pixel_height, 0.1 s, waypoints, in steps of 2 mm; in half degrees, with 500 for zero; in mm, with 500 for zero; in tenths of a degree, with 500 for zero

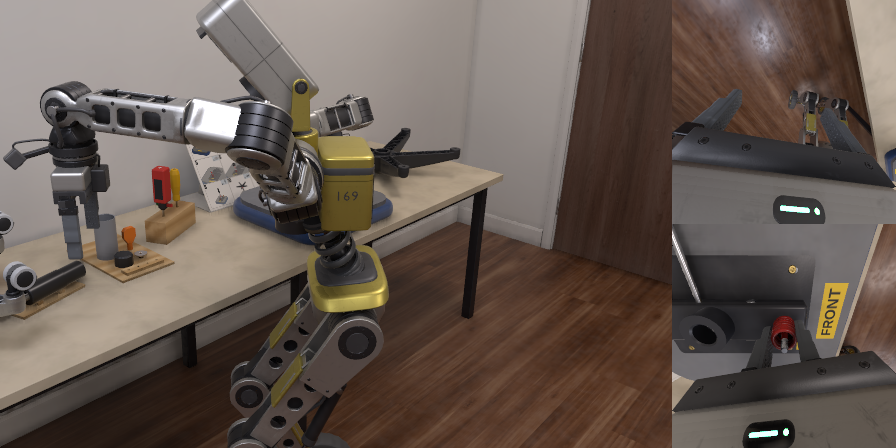R 4 740 2153, 0 100 0, 88 0 -48, 30. L -387 442 1011, 0 100 0, -10 0 99, 110. Base. Camera 1528, 1 38 93, 100 -2 0

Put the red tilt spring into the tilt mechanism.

R330184394500500499516 L083234543 B500500500
